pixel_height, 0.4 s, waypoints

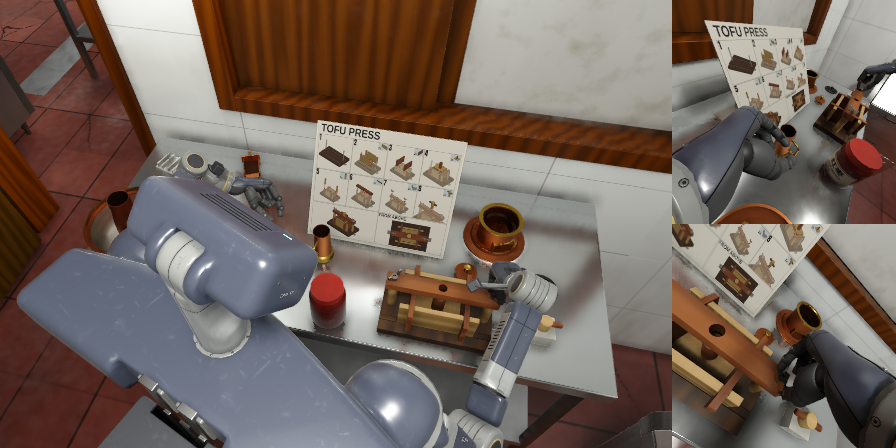R 360 1025 581, 0 100 1, 11 0 99, 9, tips -1 28 123, 18 60 126, 7 44 74, -10 40 66, -21 39 59. L -175 978 791, 50 65 -58, -76 0 -65, 5, tips 15 -32 125, 16 -61 125, 6 -44 74, -10 -40 66, -22 -39 60. Base. Camera 1179, -1 79 61, 100 2 0

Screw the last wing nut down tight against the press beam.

R494293154499494500491t532512498i495502499m500500500r500500499l500500500 L274214201500500500500t500500500i499500500m500500499r500500500l500500500 B500500499
